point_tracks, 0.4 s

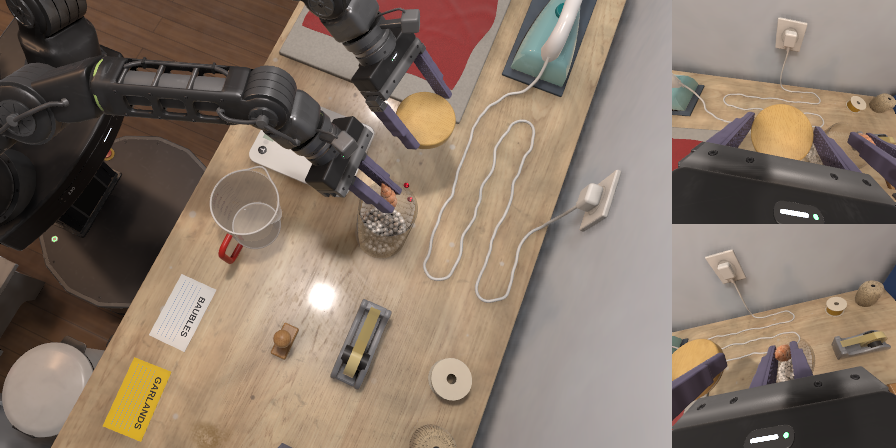R 84 -43 857, 66 47 58, -39 88 -26, 22. L 150 -177 880, 60 57 57, -53 81 -24, 98. Camera 1015, 0 -29 -96
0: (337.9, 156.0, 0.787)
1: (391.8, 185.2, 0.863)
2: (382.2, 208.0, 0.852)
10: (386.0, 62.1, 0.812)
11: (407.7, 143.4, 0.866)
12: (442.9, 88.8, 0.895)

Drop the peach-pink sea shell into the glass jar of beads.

0: (338.5, 158.6, 0.795)
1: (389.6, 193.5, 0.868)
2: (385.0, 204.2, 0.862)
10: (385.9, 62.0, 0.812)
11: (409.3, 140.9, 0.867)
12: (441.5, 90.8, 0.894)
